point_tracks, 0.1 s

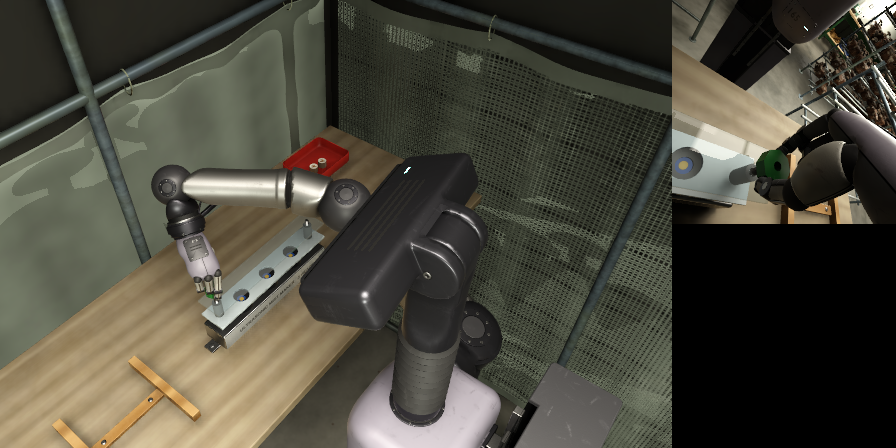R -220 117 1063, 0 71 71, 44 63 -64, 15, tips 12 20 104, 12 57 105, 5 38 53, -9 36 47. Base. Camera 977, -1 -71 -71
0: (201.8, 242.1, 0.979)
1: (209.7, 281.1, 1.074)
2: (215.7, 294.7, 1.052)
3: (0.012, 0.020, 0.104)
4: (0.012, 0.057, 0.105)
5: (0.005, 0.038, 0.053)
6: (-0.009, 0.036, 0.047)
base: (0.000, 0.000, 0.000)

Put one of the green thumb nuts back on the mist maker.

0: (203.1, 244.0, 0.981)
1: (212.2, 285.5, 1.072)
2: (215.7, 293.5, 1.059)
3: (0.014, 0.035, 0.101)
4: (0.015, 0.043, 0.101)
